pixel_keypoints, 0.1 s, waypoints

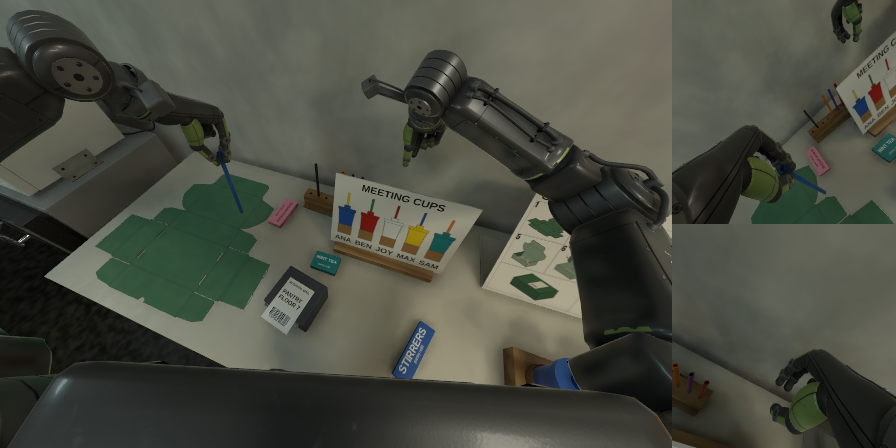R 175 -163 537, 1 59 80, 45 -72 53, 24, tips 15 27 124, 24 66 126, 6 67 125, -10 40 66, -21 39 60. L -236 -137 455, -1 58 81, -48 71 -51, 0, tips 15 -37 124, 24 -52 126, 6 -53 125, -10 -42 60, -22 -40 55. Base. Head 3 54. Camera 631, 0 -59 -81

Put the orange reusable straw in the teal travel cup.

R528334620521406605526395595t500500500i500500500m500500500r500500500l500500500 L352306499381402503387395496t501495499i499503499m500502499r501501500l501500500 B500500500 E497500
